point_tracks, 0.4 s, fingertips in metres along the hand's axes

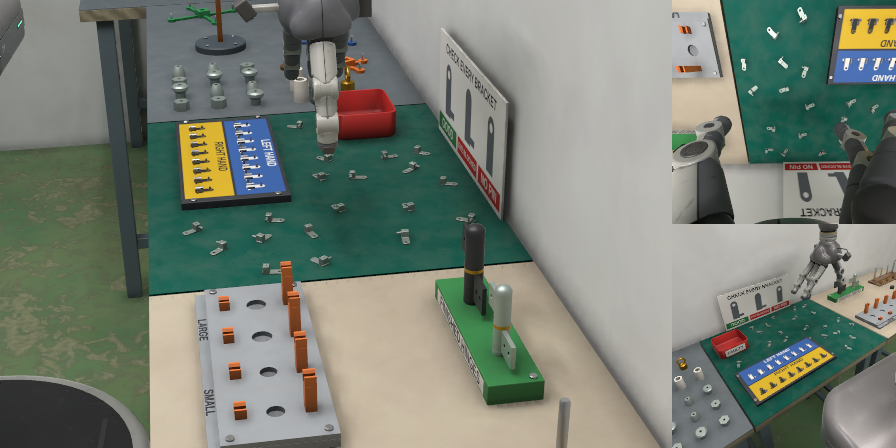R -18 -145 1429, 2 90 44, -10 -44 89, 143, tips 0 -85 177, 30 125 157, 0 81 179, -30 125 157. Camera 1446, -2 -90 -43
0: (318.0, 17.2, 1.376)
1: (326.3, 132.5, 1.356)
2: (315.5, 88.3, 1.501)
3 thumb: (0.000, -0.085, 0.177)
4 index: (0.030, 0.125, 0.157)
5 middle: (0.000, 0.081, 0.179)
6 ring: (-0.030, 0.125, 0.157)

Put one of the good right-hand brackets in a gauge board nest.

0: (364.8, 50.9, 1.428)
1: (377.3, 157.7, 1.425)
2: (353.0, 119.5, 1.541)
3 thumb: (0.000, -0.072, 0.176)
5 middle: (0.000, 0.063, 0.178)
